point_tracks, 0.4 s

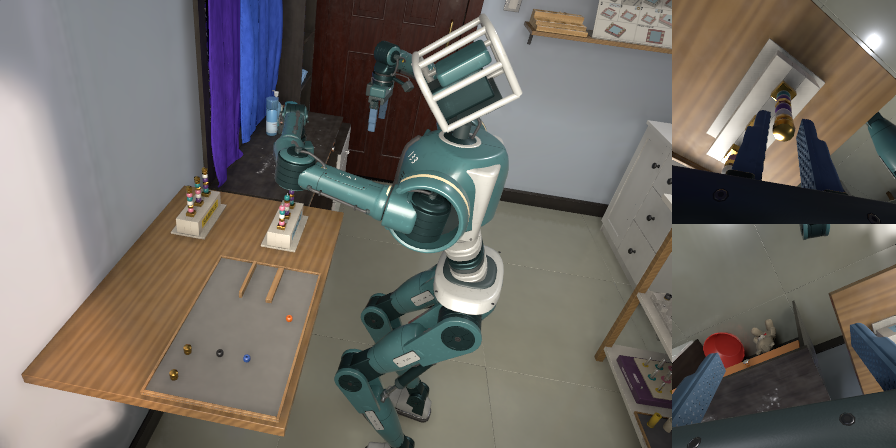R 130 -326 1521, -9 82 56, -34 50 -79, 110. L -132 -131 1456, -9 82 56, 96 -7 26, 25. Base. Camera 883, 10 -82 -57
0: (381.8, 82.4, 1.453)
1: (381.5, 113.1, 1.572)
2: (370.3, 126.9, 1.469)
10: (292.9, 143.4, 1.389)
11: (298.6, 179.3, 1.462)
12: (284.0, 180.0, 1.451)
base: (0.000, 0.000, 0.000)

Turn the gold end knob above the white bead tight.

10: (292.9, 143.4, 1.389)
11: (296.5, 177.3, 1.471)
12: (286.1, 182.1, 1.442)
